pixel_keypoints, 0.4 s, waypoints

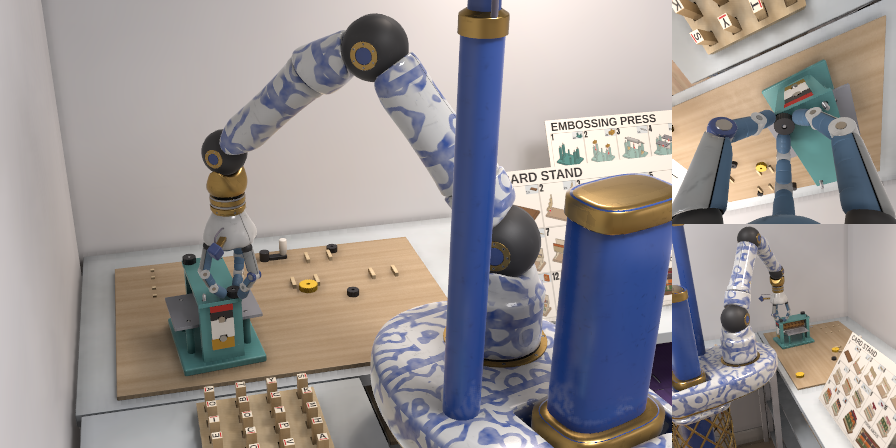R -178 110 1585, 1 90 43, -78 -26 57, 24, tips 0 -20 146, 18 9 146, -18 10 146. Base. Camera 935, -1 -91 -43

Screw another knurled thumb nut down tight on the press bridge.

R393500500409591511386595489i500500500m502500500 B500500500
